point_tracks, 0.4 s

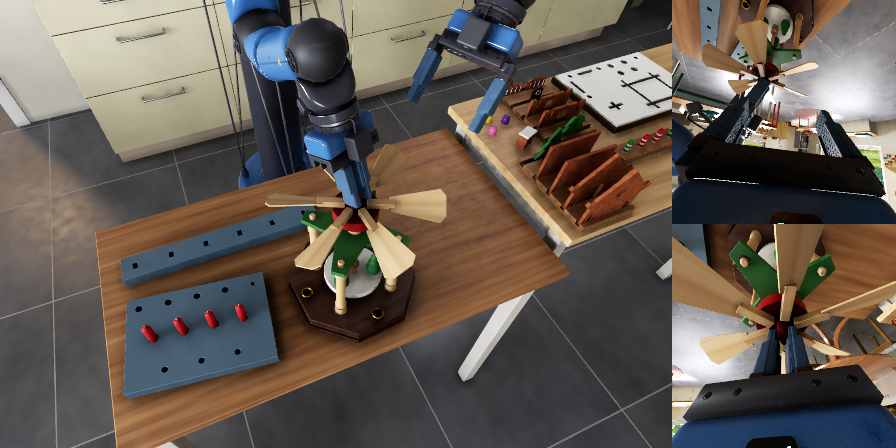R 33 -46 684, 25 77 59, 71 -56 42, 15. L 157 -166 632, -44 85 29, 75 52 -41, 94. Base. Camera 1512, -1 -61 -79
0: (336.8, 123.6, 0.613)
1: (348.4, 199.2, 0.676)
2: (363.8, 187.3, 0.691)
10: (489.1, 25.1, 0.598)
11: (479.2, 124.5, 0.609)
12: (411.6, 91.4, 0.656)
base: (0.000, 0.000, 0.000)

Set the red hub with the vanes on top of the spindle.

0: (337.0, 132.5, 0.625)
1: (351.1, 203.2, 0.693)
2: (359.8, 196.4, 0.701)
10: (489.5, 26.7, 0.597)
11: (479.6, 126.1, 0.609)
12: (411.9, 92.8, 0.656)
